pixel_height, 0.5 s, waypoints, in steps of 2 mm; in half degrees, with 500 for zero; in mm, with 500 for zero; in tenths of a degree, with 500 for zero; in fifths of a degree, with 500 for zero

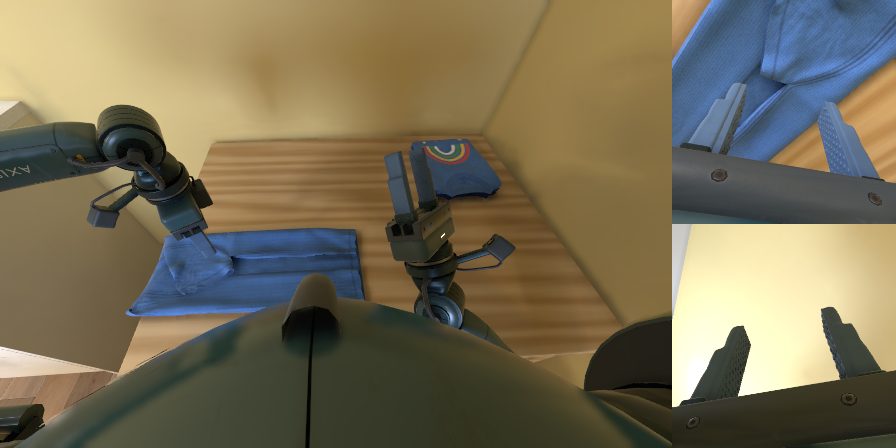R 93 210 270, -27 -70 66, 63 39 67, 59. L -248 386 271, -1 100 0, -55 0 84, 60. Base. Head -4 52. Camera 1267, 0 79 62, 100 0 0

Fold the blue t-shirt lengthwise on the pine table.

R406159529500500500500 L249235438501462499493 B500500500 E500500
